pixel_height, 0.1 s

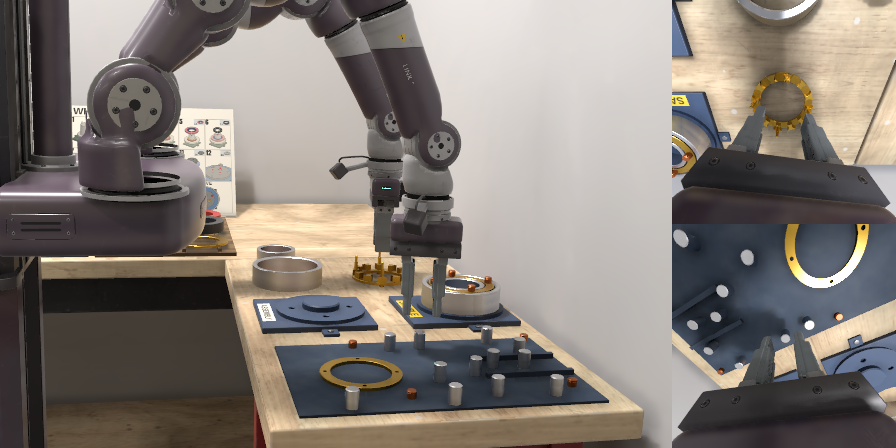R 130 320 1072, 0 100 0, -100 0 10, 30. L 96 317 1462, 0 100 0, -1 0 100, 51. Base. Camera 390, 1 19 98, 100 -4 0

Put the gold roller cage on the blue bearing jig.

R422312053501497500500 L381242071 B500500500
